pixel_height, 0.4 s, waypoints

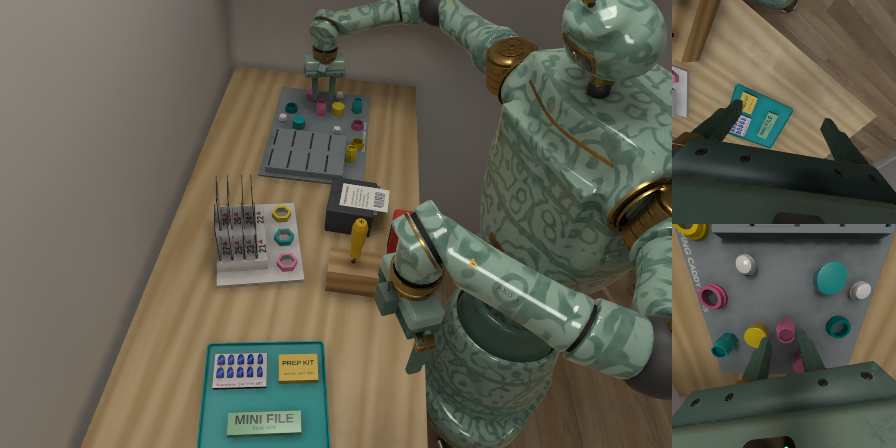R 32 882 1336, 2 100 0, -99 2 -15, 36. L 147 678 423, 0 100 0, 30 0 -95, 110. Base. Camera 955, 6 73 68, 100 -8 0

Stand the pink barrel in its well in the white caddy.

R320104040500512500500 L397330277
